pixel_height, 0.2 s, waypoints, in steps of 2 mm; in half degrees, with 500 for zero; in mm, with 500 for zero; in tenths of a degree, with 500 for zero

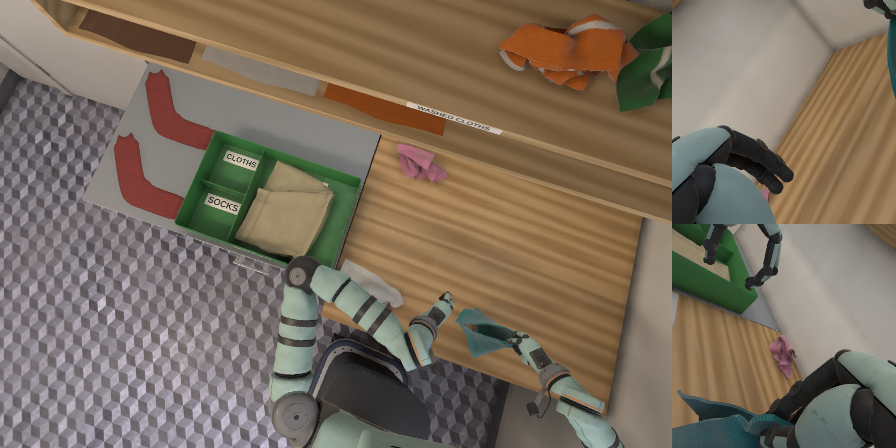R 443 1021 -89, -6 98 16, -37 -17 91, 0, tips 13 33 105, 18 44 106, 2 41 106. L 256 1021 -8, 11 99 12, -68 17 -71, 44, tips 13 -11 104, 17 -68 105, 4 -68 105. Base. Camera 2073, 0 98 21, 100 0 0

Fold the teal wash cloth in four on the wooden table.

R512342526t504532482i497478489m503487492 L436308526500500500501t500500500i500500500m499500500 B500500500
